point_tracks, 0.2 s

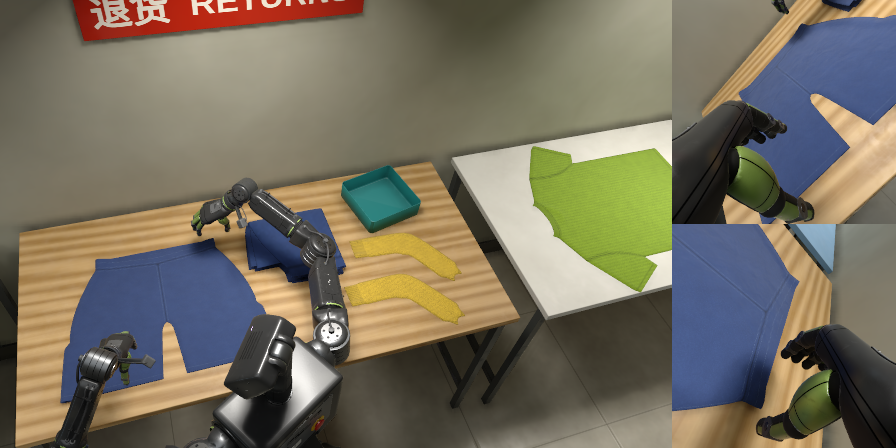R -403 20 1968, -13 51 85, -97 10 -20, 75, tips 15 4 125, 21 92 126, 4 96 125, -12 94 122, -28 96 107. L -536 358 1548, -8 64 76, 7 77 -64, 85, tips 15 4 125, 21 -95 127, 4 -97 125, -12 -97 122, -28 -99 105. Base. Camera 1673, 8 -64 -77
0: (210.7, 209.8, 1.866)
1: (227.2, 227.7, 1.978)
2: (197.8, 230.7, 1.958)
3: (0.015, 0.004, 0.125)
4: (0.021, 0.092, 0.126)
5: (0.004, 0.096, 0.125)
6: (-0.012, 0.094, 0.122)
7: (-0.028, 0.096, 0.107)
10: (119.2, 338.4, 1.457)
11: (125.0, 380.2, 1.515)
12: (131.2, 343.2, 1.582)
13: (0.015, 0.004, 0.125)
14: (0.021, -0.095, 0.127)
15: (0.004, -0.097, 0.125)
16: (-0.012, -0.097, 0.122)
17: (-0.028, -0.099, 0.105)
base: (0.000, 0.000, 0.000)

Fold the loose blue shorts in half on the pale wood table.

0: (210.3, 211.2, 1.874)
1: (226.5, 228.9, 1.985)
2: (198.2, 232.1, 1.966)
3: (0.015, 0.005, 0.125)
5: (0.004, 0.092, 0.125)
6: (-0.012, 0.092, 0.122)
7: (-0.028, 0.093, 0.108)
10: (136.7, 330.2, 1.480)
11: (139.0, 370.4, 1.540)
12: (150.1, 336.0, 1.604)
13: (0.015, -0.005, 0.125)
14: (0.021, -0.099, 0.126)
15: (0.004, -0.095, 0.125)
16: (-0.012, -0.096, 0.122)
17: (-0.028, -0.097, 0.106)
